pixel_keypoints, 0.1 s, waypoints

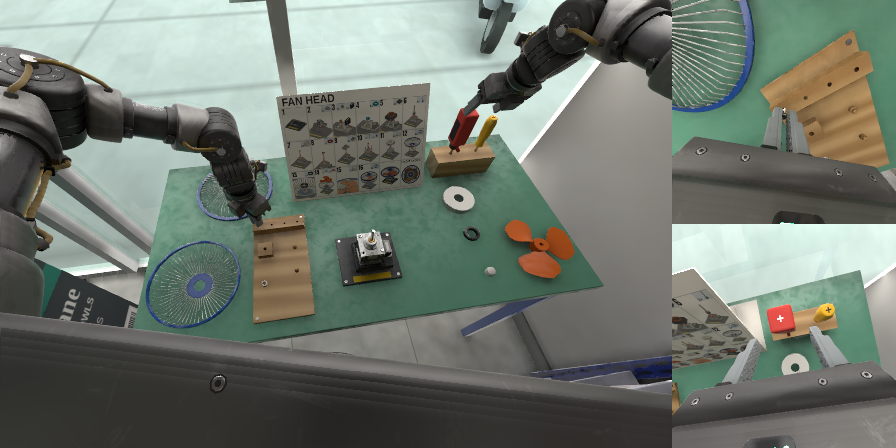R 373 -293 699, -7 8 99, 99 -13 8, 70. L -218 -9 756, 0 53 85, 81 50 -32, 8. Camera 696, 0 -53 -85

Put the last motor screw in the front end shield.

R679284500628329500661323500 L407449487422493490417488487
